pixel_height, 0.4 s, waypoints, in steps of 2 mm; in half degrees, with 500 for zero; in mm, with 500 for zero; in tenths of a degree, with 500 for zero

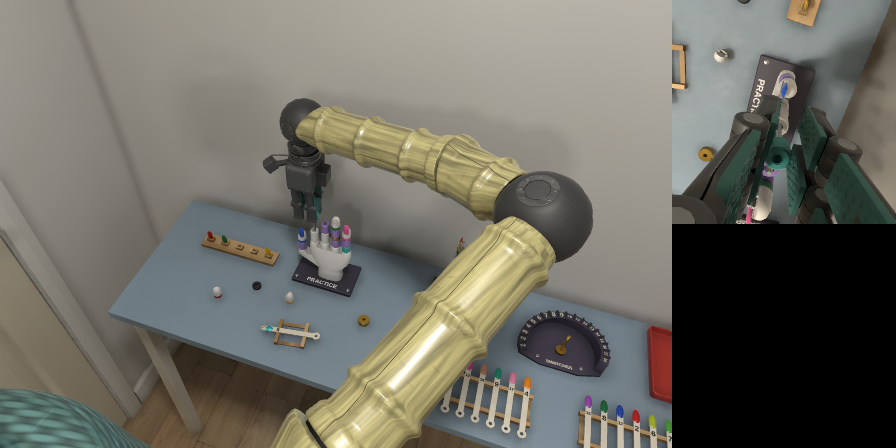R -58 826 801, 0 100 1, 34 -1 94, 17. Base. Camera 1824, 0 74 68, 100 0 0

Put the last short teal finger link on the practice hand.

R307215488500500500495 B500500500
